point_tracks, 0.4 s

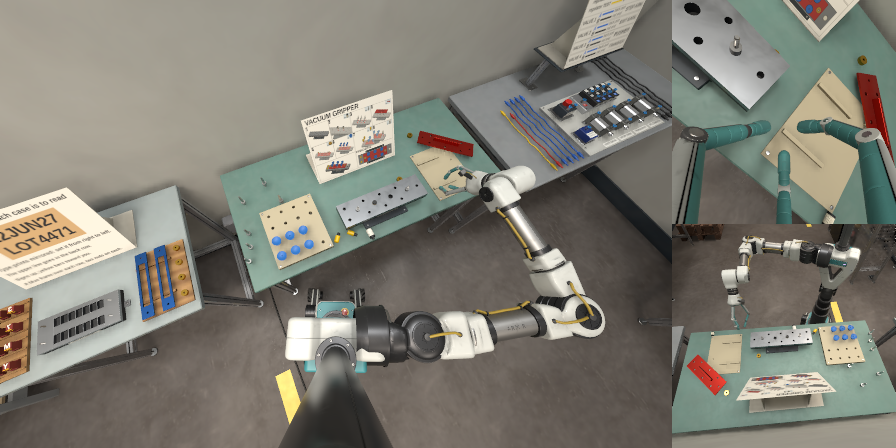R 463 -168 941, -21 -15 97, 80 -60 8, 36, tips 0 -25 200, 21 12 200, -21 12 199. Base. Camera 957, -1 -36 -93
0: (467.6, 182.3, 0.825)
1: (440.1, 187.0, 0.938)
2: (450.3, 179.2, 0.943)
3: (0.000, -0.025, 0.200)
4: (0.021, 0.012, 0.200)
5: (-0.021, 0.012, 0.199)
base: (0.000, 0.000, 0.000)

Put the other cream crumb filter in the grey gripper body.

0: (478.1, 182.8, 0.839)
1: (448.9, 183.7, 0.949)
2: (460.2, 180.4, 0.958)
4: (0.021, 0.013, 0.199)
